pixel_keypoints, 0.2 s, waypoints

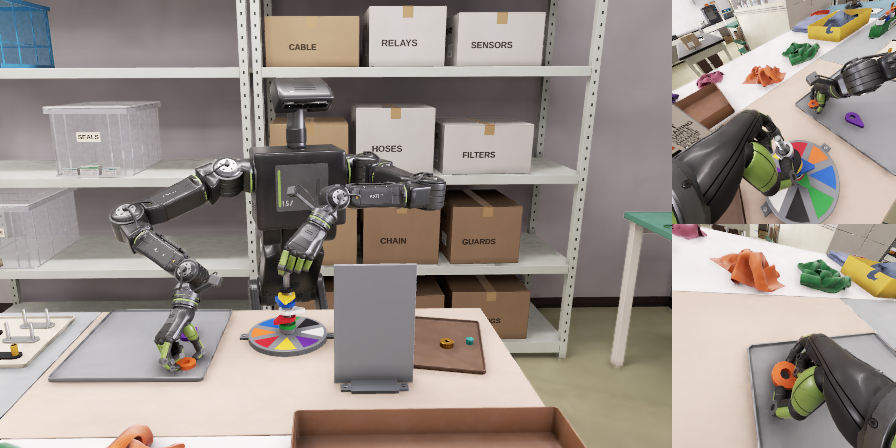R -339 328 1240, 31 95 3, -57 21 -80, 23, tips 17 20 106, 17 73 107, 6 44 72, -10 40 63, -21 39 57. L -123 122 1338, -35 86 37, 35 -24 91, 13, tips 18 -27 107, 17 -65 108, 7 -45 63, -10 -42 56, -22 -42 51. Base. Camera 642, 0 -96 -26

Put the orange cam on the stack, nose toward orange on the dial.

R335640501356710496346717505t500509498i501491497m500500497r500500497l501501498 L465524505451583500448588509t500493497i501510496m500501501r500500500l500500500 B500500500
